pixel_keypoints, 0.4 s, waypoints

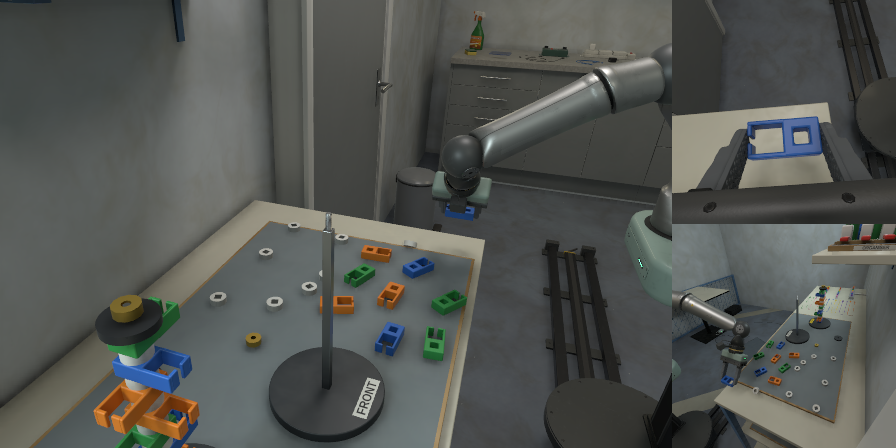R 276 -31 1075, 20 40 89, 94 17 -29, 61. Base. Camera 566, 2 -89 -46

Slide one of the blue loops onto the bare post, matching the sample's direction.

R631389450596434444628433473
